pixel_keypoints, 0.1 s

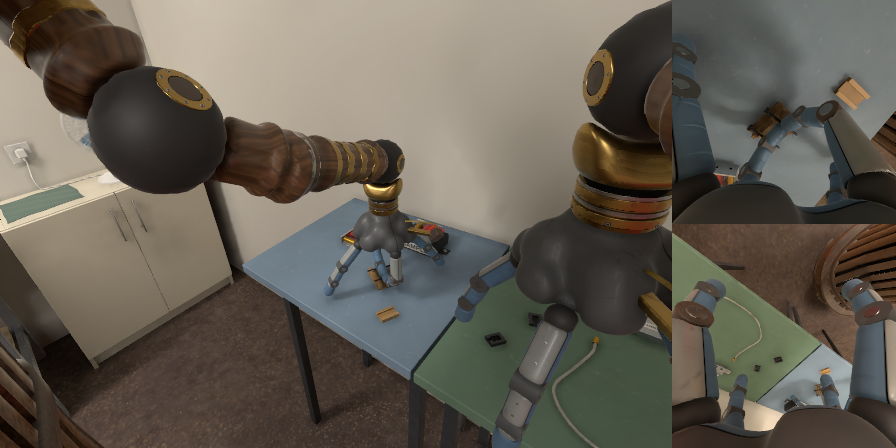R 234 147 359, 9 86 50, -64 -34 69, 195, tips 0 -110 179, 109 0 179, 0 109 179, -109 0 179. L 114 125 784, 10 86 51, 27 47 -84, 0, tips 0 8 163, 137 0 165, 0 -8 163, -134 0 167. Camera 529, -10 -86 -50

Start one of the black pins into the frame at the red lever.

R752572501857825501628628501 L547511498550580498547573498t500498499i498500501m500502499r499500500
